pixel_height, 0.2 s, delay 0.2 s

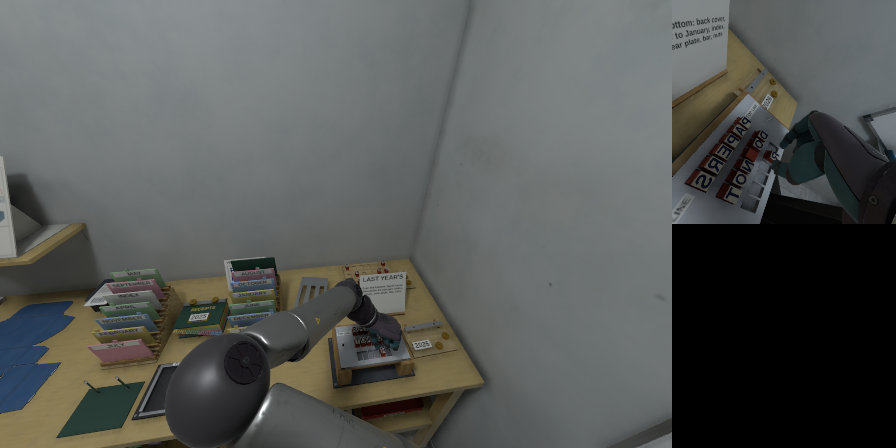R 143 658 368, 2 98 -17, 99 0 13, 10, tips 15 29 125, 15 65 125, 7 43 69, -10 40 64, -22 40 57. Base. Camera 785, 0 54 84, 100 0 0

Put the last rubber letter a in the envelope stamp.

R380306204500500500500t500500500i500499500m499500503r500500501l500500502 B500500500
